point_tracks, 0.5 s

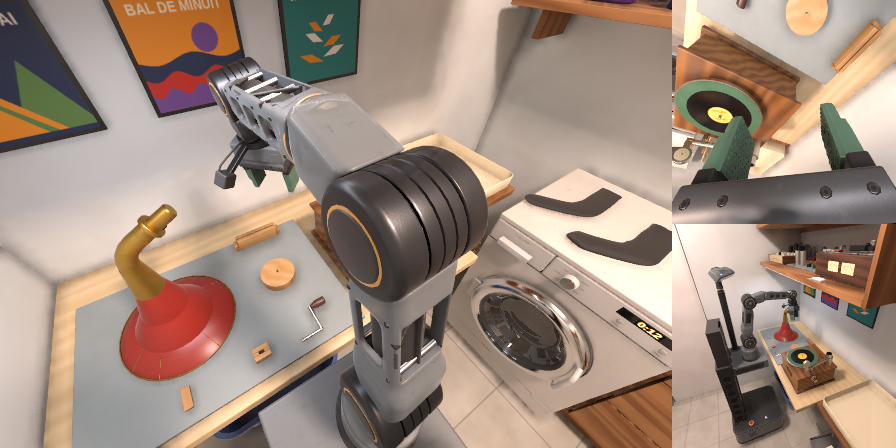R -124 -92 564, 10 58 81, -96 -16 24, 66. Base. Camera 714, 0 -70 -72
0: (254.7, 127.8, 0.467)
1: (293.8, 180.9, 0.554)
2: (256.0, 175.7, 0.575)
base: (0.000, 0.000, 0.000)

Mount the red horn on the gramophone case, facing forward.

0: (151.4, 137.1, 0.407)
1: (212.7, 194.7, 0.496)
2: (183.4, 176.8, 0.527)
